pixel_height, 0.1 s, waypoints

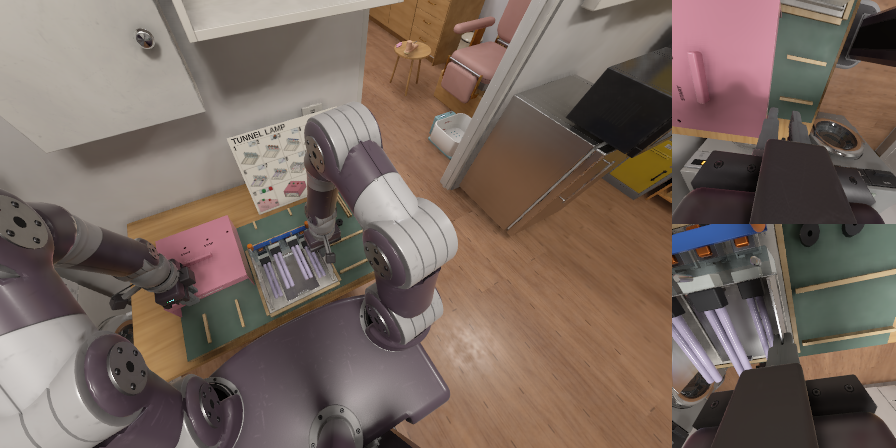R -39 718 363, -1 100 2, 90 0 44, 2. L -374 651 198, 0 100 0, 44 0 -90, 18. Base. Camera 830, 0 84 54, 100 0 0

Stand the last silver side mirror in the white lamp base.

R323250112500500500498 L190295178500498500500 B500500500
